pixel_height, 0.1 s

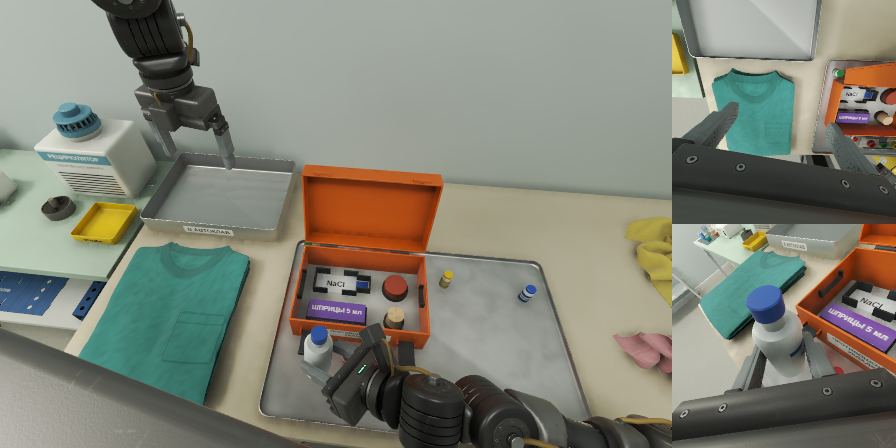R -28 563 183, -69 52 51, 65 14 74, 45. L -242 366 466, 0 100 0, 95 0 -30, 110. Base. Camera 688, 0 77 64, 100 0 0

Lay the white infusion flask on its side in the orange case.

R320338138474515511497 L198153321
